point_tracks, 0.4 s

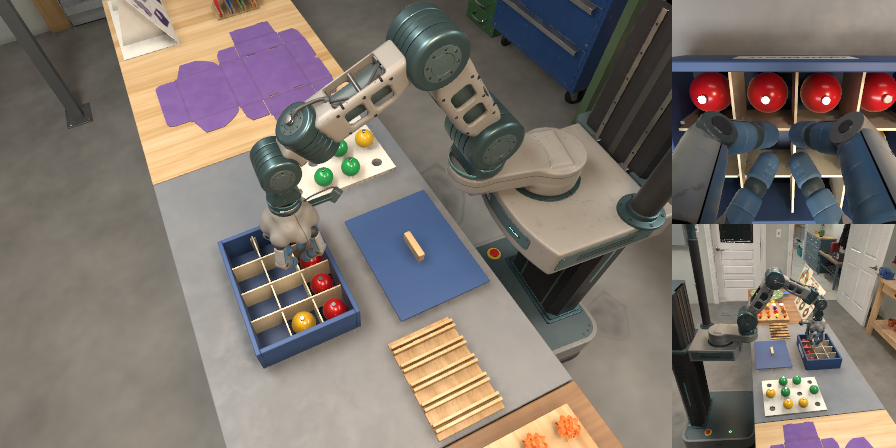R -80 57 958, 6 58 81, -36 77 -52, 20, tips 0 -19 157, 19 0 158, 0 19 157, -19 0 157. Base. Camera 931, -7 -57 -82
0: (287.5, 216.3, 0.860)
1: (299.9, 243.1, 0.968)
2: (292.0, 258.7, 0.947)
3: (0.000, -0.019, 0.157)
4: (0.019, 0.000, 0.158)
5: (0.000, 0.019, 0.157)
6: (-0.019, 0.000, 0.157)
base: (0.000, 0.000, 0.000)

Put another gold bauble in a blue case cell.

0: (286.8, 174.8, 0.919)
1: (298.8, 204.2, 1.027)
2: (291.3, 218.2, 1.006)
3: (0.000, -0.020, 0.157)
4: (0.020, 0.000, 0.158)
5: (0.000, 0.020, 0.157)
6: (-0.020, 0.000, 0.157)
base: (0.000, 0.000, 0.001)
